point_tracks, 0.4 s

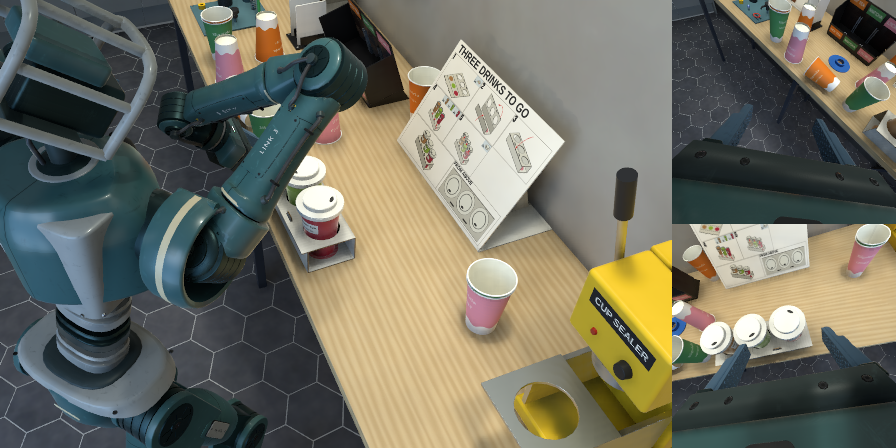R -127 -116 1242, 65 31 69, 37 67 -65, 100. L -542 -334 1508, 39 -3 92, 87 35 -36, 84. Base. Camera 1927, 0 -70 -71
0: (218.0, 135.2, 1.159)
1: (258.1, 142.2, 1.281)
2: (277.5, 181.1, 1.203)
10: (56.1, 66.6, 1.398)
11: (114.1, 82.7, 1.490)
12: (80.4, 70.6, 1.527)
base: (0.000, 0.000, 0.000)

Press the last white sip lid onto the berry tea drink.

done
